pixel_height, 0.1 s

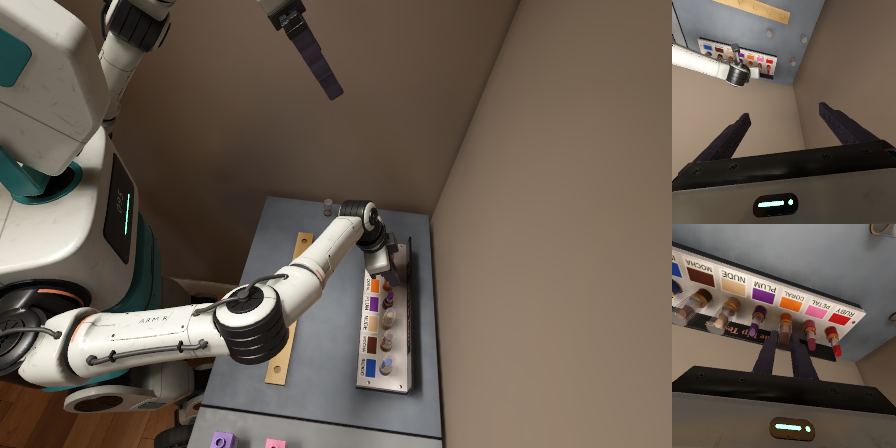R 178 767 444, 43 90 1, -4 0 100, 24. L -8 309 573, 48 87 14, -28 0 96, 128. Base. Camera 858, 4 79 62, 100 -5 0

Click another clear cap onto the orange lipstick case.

R392275090500500501514 L321066550
